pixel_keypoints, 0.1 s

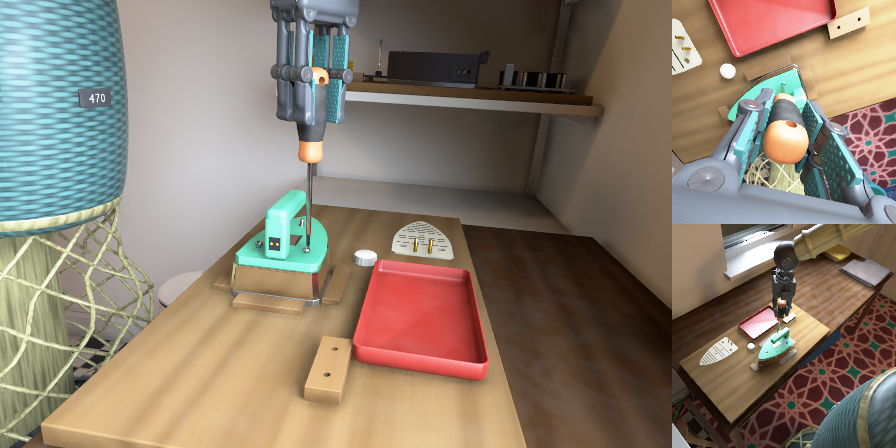R -27 -130 510, -6 95 32, -73 18 -66, 31. Camera 280, 5 -95 -31

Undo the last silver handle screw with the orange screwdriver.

R479143505492320481456318526
